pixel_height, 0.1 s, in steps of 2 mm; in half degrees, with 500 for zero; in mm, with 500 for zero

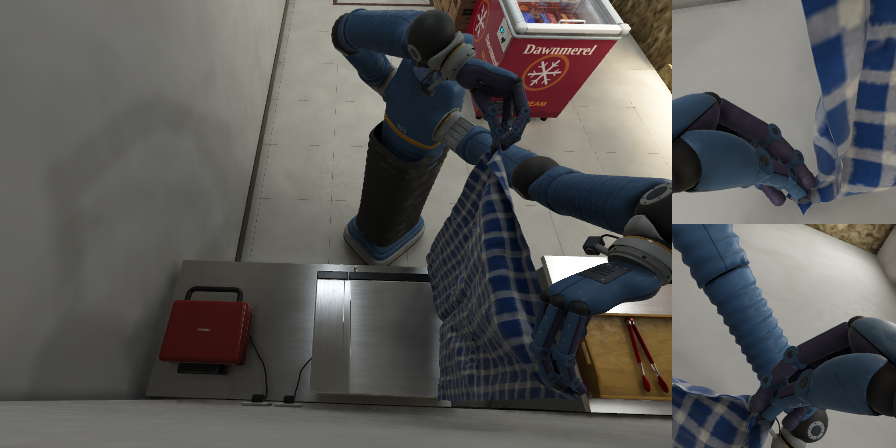R 294 441 407, 8 40 -91, 99 -15 2, 0, tips 13 37 144, 25 38 141, 7 49 145, -10 41 138. L 280 439 27, -14 58 -80, 98 22 -1, 0, tips 12 -35 144, 22 -39 141, 7 -49 144, -10 -42 138. Camera 2267, 0 88 48, 100 0 0

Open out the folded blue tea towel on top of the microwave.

R497141914500500500500t505531494i493488493m498484491r500501500 L560372914500500500500t506468494i495514491m498513493
